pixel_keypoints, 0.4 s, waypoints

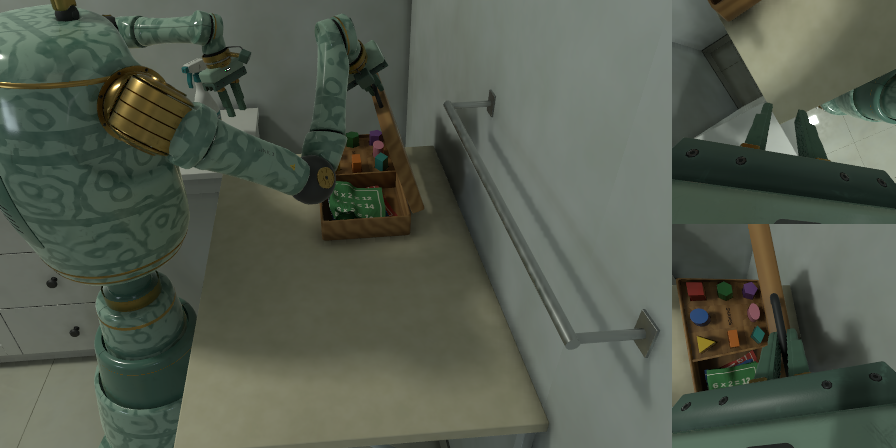R 89 -310 1279, 43 26 86, 84 -46 -28, 10. L -259 -299 1459, 25 81 53, -59 56 -58, 30. Base. Camera 805, -4 -80 -60

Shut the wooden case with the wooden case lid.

R495272509516312507524303508 L384261500 B500500500
